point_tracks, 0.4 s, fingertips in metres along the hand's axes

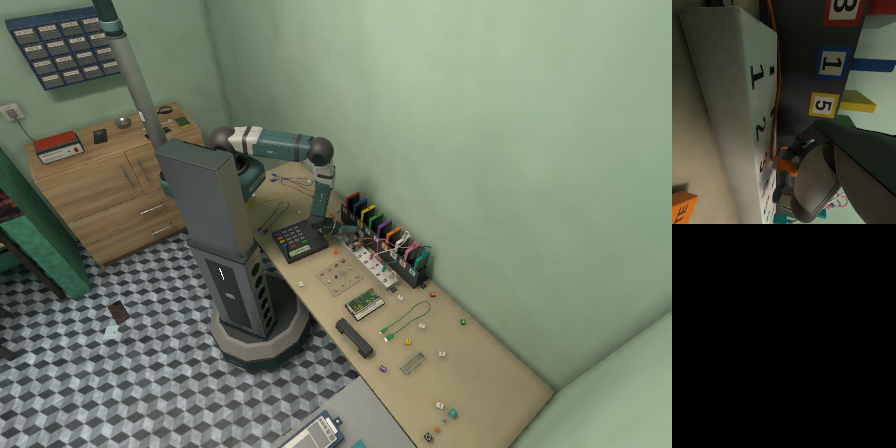R 111 105 1564, 53 85 6, 79 -52 33, 2, tips 13 36 105, 18 60 108, 6 45 63. Base. Camera 1249, 1 -69 -73
0: (345.8, 223.7, 1.557)
1: (358.2, 248.0, 1.560)
2: (362.0, 245.3, 1.568)
3 thumb: (0.013, 0.036, 0.105)
4 index: (0.018, 0.060, 0.108)
5 middle: (0.006, 0.045, 0.063)
base: (0.000, 0.000, 0.000)

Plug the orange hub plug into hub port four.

0: (345.2, 224.8, 1.561)
1: (357.7, 248.9, 1.565)
2: (361.2, 246.5, 1.571)
3 thumb: (0.020, 0.057, 0.092)
4 index: (0.023, 0.037, 0.091)
5 middle: (0.007, 0.045, 0.064)
